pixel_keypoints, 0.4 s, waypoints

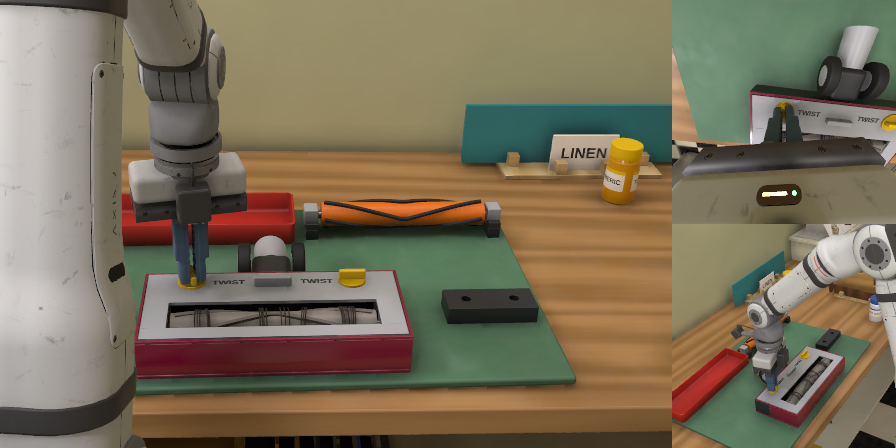R -152 47 995, -3 88 47, 96 -11 27, 5. Base. Camera 587, 3 -88 -47

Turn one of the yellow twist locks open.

R349410499350571494361558504 B500500500
